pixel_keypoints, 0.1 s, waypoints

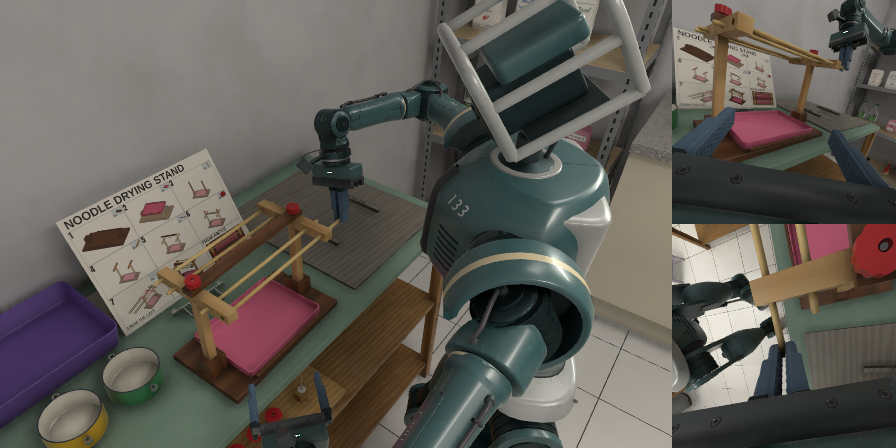R 12 -18 1167, 9 94 31, -78 -13 61, 6. L -93 298 949, -23 -68 70, 97 -12 20, 110. Base. Camera 932, -1 -80 -60

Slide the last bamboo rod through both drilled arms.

R497412494505491497499489493 L460835499483730500413749499 B500500501
